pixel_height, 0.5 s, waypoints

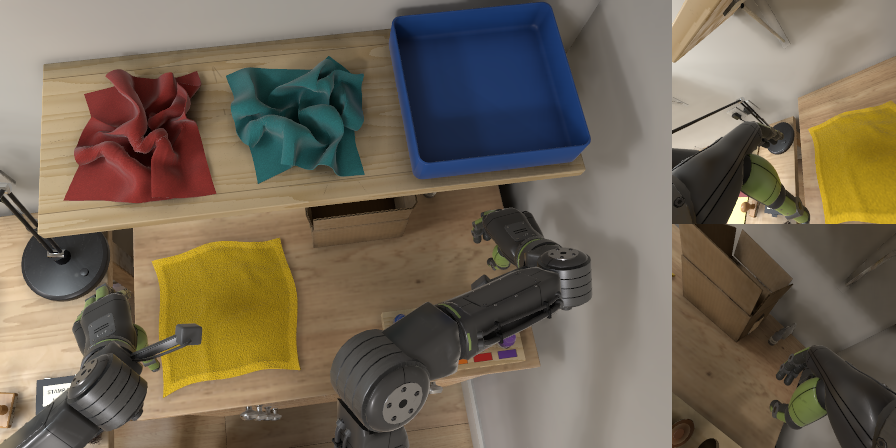R 267 944 276, 0 100 0, -26 0 96, 29, tips 15 25 124, 24 69 125, 7 69 125, -10 40 66, -22 39 59. L -282 867 129, 0 100 0, 50 0 -87, 96, tips 15 12 123, 21 -106 124, 4 -106 125, -13 -107 122, -28 -104 102. Base. Camera 1044, 1 95 32, 100 -1 0

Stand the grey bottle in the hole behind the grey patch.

R450175075500489500500t500500500i500500500m500500500r500500500l501500499 L136328177 B500500500
